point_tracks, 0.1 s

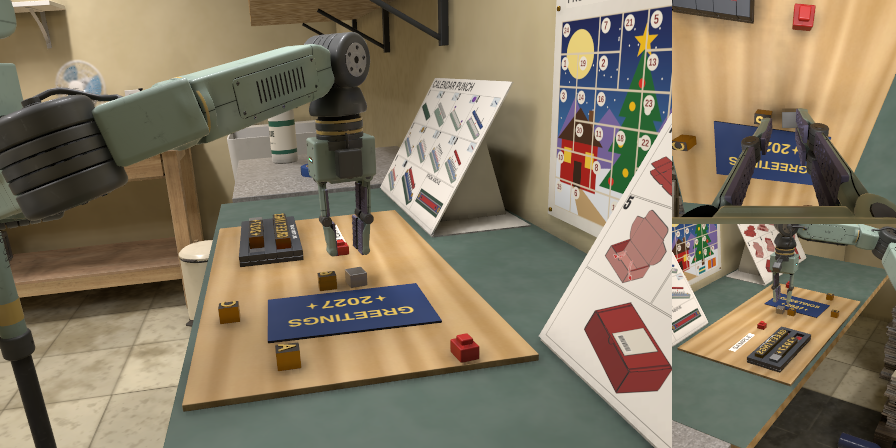R 15 23 779, 6 96 29, 96 -13 23, 30. Camera 1177, -7 -96 -28
0: (340.1, 155.9, 0.745)
1: (328.3, 241.7, 0.773)
2: (361.9, 236.7, 0.785)

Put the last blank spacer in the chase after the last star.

0: (348.6, 167.1, 0.739)
1: (337.1, 253.3, 0.767)
2: (370.8, 247.8, 0.779)
